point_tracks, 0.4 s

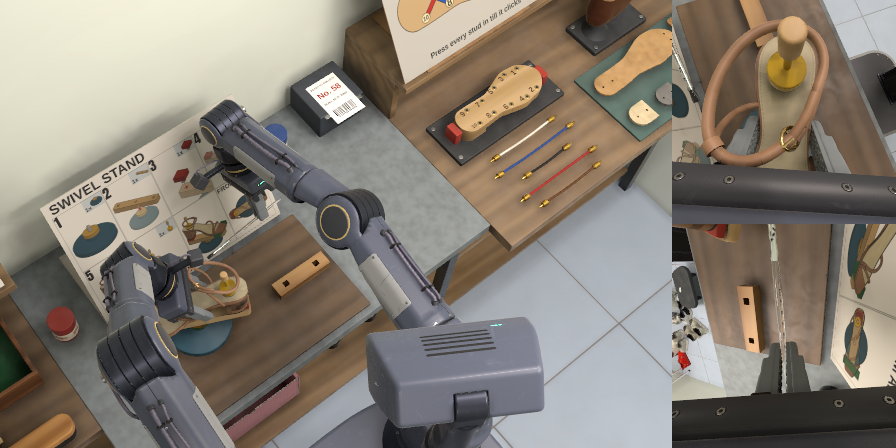R -148 -24 1894, 24 70 67, -63 -41 66, 4. L -248 144 1805, 45 32 83, 23 86 -45, 50. Base. Camera 2590, 4 -48 -88
0: (240.5, 165.4, 1.814)
1: (262.9, 213.5, 1.886)
2: (255.7, 208.4, 1.902)
10: (163.1, 283.1, 1.705)
11: (205.0, 317.2, 1.789)
12: (198.8, 283.6, 1.821)
base: (0.000, 0.000, 0.000)

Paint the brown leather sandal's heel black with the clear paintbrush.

0: (240.5, 165.3, 1.814)
1: (262.2, 213.0, 1.888)
2: (256.3, 208.8, 1.901)
10: (165.0, 282.1, 1.705)
11: (206.1, 312.3, 1.792)
12: (201.4, 287.0, 1.816)
